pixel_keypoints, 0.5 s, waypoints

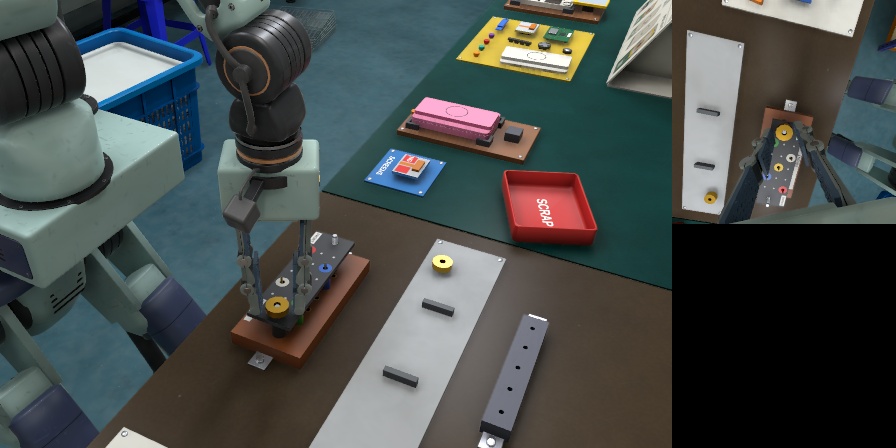R -66 78 780, -1 80 60, -100 0 -2, 34. Camera 613, 0 -80 -60

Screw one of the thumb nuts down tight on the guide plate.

R435472500455583522425623477
